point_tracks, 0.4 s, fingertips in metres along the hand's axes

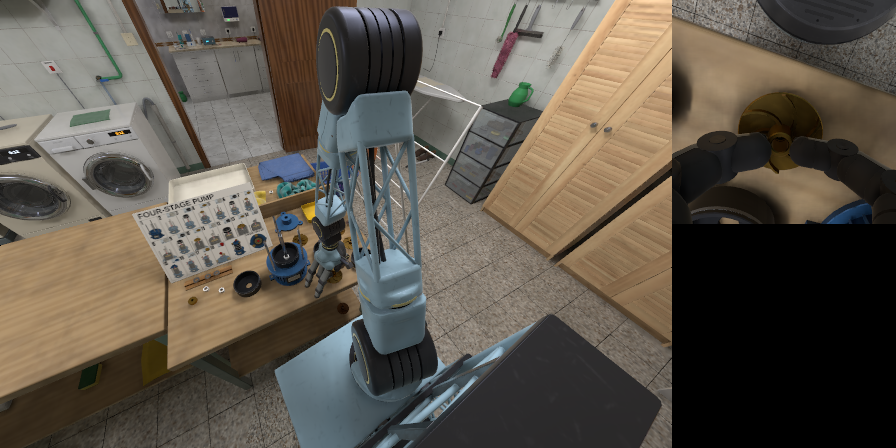R -12 198 904, 4 72 70, -74 49 -46, 13, tips 0 -22 159, 30 106 171, 0 14 161, -30 106 171. Base. Camera 1631, 0 -68 -73
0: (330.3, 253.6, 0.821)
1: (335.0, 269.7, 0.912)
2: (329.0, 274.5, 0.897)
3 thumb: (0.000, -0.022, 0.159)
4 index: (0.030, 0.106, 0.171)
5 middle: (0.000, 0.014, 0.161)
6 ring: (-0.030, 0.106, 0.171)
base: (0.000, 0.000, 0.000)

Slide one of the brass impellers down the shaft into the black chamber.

0: (329.9, 238.6, 0.757)
1: (333.8, 258.4, 0.845)
2: (329.8, 261.4, 0.836)
3 thumb: (0.000, -0.013, 0.154)
4 index: (0.030, 0.100, 0.175)
5 middle: (0.000, 0.001, 0.153)
6 ring: (-0.030, 0.098, 0.176)
